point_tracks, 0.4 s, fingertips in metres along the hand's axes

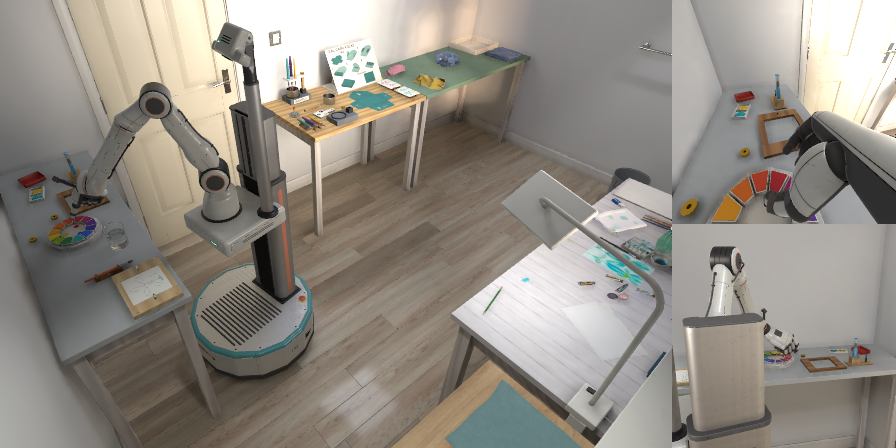R -1083 -65 1825, -57 69 46, -14 -63 77, 48, tips 22 19 176, 21 114 178, 9 61 102, -14 57 90, -31 55 80. Base. Camera 1196, 0 -77 -64
0: (84.3, 186.6, 1.770)
1: (73.0, 212.3, 1.799)
2: (78.1, 202.6, 1.851)
3 thumb: (0.022, 0.019, 0.176)
4 index: (0.021, 0.114, 0.178)
5 middle: (0.009, 0.061, 0.102)
6 ring: (-0.014, 0.057, 0.090)
7 little: (-0.031, 0.055, 0.080)
base: (0.000, 0.000, 0.000)

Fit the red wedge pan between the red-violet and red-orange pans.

0: (97.3, 173.0, 1.733)
1: (85.7, 199.5, 1.763)
2: (90.6, 189.8, 1.815)
4 index: (0.021, 0.115, 0.178)
5 middle: (0.009, 0.062, 0.105)
6 ring: (-0.014, 0.057, 0.093)
7 little: (-0.030, 0.055, 0.083)
